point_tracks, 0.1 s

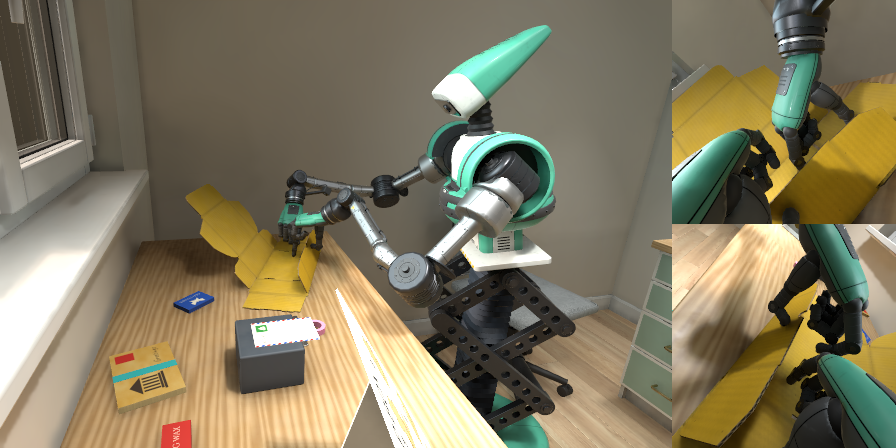R -127 74 1317, -5 95 31, -3 31 -95, 59, tips 14 -3 124, 14 97 124, 6 44 74, -10 40 66, -22 39 59. L -100 64 1229, -28 88 39, 89 39 -25, 29, tips 17 -16 107, 16 -77 107, 6 -44 74, -9 -41 66, -21 -39 59. Base. Camera 495, 5 -95 -31
0: (296.0, 210.0, 1.280)
1: (296.7, 241.7, 1.354)
2: (293.7, 250.6, 1.279)
3: (0.014, -0.003, 0.124)
4: (0.014, 0.097, 0.124)
5: (0.006, 0.044, 0.074)
6: (-0.010, 0.040, 0.066)
7: (-0.022, 0.039, 0.059)
10: (311.8, 208.5, 1.182)
11: (308.6, 247.7, 1.223)
12: (294.4, 241.0, 1.235)
13: (0.017, -0.016, 0.107)
14: (0.016, -0.077, 0.107)
15: (0.006, -0.044, 0.074)
16: (-0.009, -0.041, 0.066)
17: (-0.021, -0.039, 0.059)
base: (0.000, 0.000, 0.000)

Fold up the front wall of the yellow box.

0: (296.0, 213.0, 1.284)
1: (296.9, 244.6, 1.357)
2: (294.1, 253.3, 1.284)
3: (0.015, -0.001, 0.124)
4: (0.016, 0.095, 0.126)
5: (0.006, 0.044, 0.073)
10: (309.0, 209.6, 1.182)
11: (305.5, 248.5, 1.223)
12: (291.9, 242.2, 1.235)
13: (0.015, -0.018, 0.105)
14: (0.016, -0.077, 0.108)
15: (0.006, -0.043, 0.074)
16: (-0.009, -0.041, 0.067)
17: (-0.022, -0.039, 0.060)
